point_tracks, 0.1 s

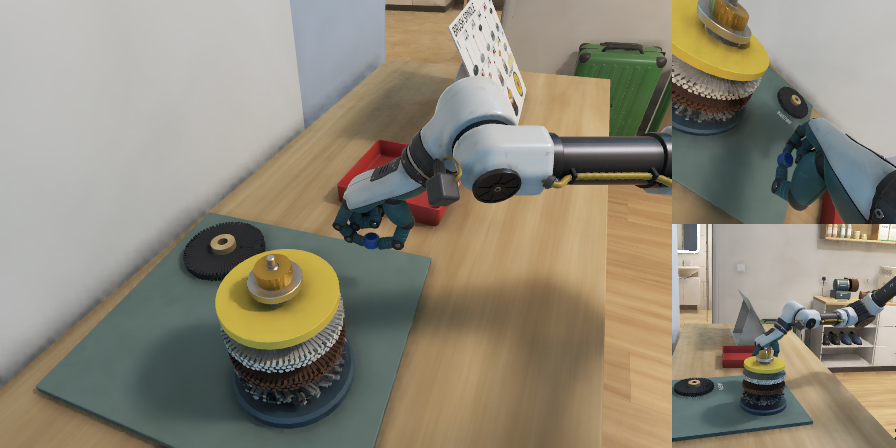R 49 31 590, 3 77 64, -96 -17 24, 6, tips 18 31 107, 18 61 109, 6 45 63, -10 43 56, -22 42 51. Base. Camera 1250, -6 -78 -62
0: (372.4, 172.5, 0.513)
1: (379.4, 246.9, 0.586)
2: (360.9, 243.6, 0.593)
3: (0.018, 0.031, 0.107)
4: (0.018, 0.061, 0.109)
5: (0.006, 0.045, 0.063)
6: (-0.010, 0.043, 0.056)
7: (-0.022, 0.042, 0.051)
base: (0.000, 0.000, 0.000)

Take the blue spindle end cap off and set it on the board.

0: (387.8, 185.7, 0.555)
1: (389.0, 252.9, 0.630)
2: (376.1, 249.8, 0.635)
3: (0.018, 0.038, 0.103)
4: (0.020, 0.050, 0.103)
6: (-0.010, 0.044, 0.055)
7: (-0.021, 0.041, 0.052)
